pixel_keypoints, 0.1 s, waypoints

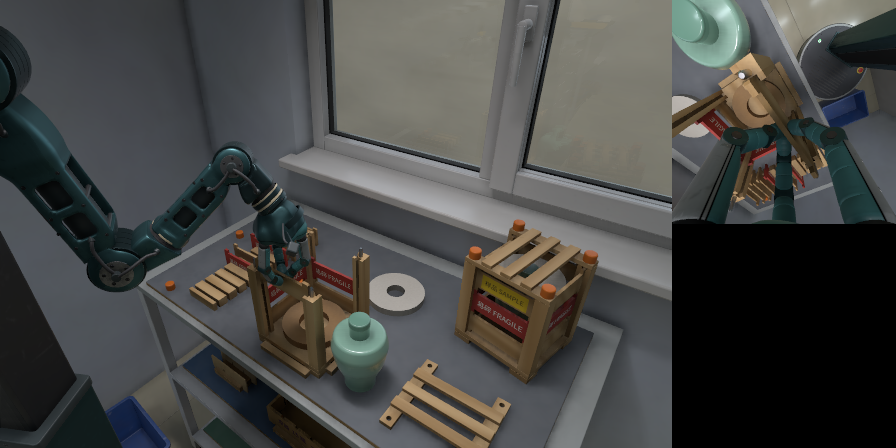R -102 98 867, 1 85 53, -99 -9 15, 2, tips 0 -7 150, 11 7 153, -6 4 149. Base. Camera 775, -4 -85 -53

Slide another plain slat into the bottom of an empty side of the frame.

R445527532456603528443600529t500511493i476486484m515492490 B500500500
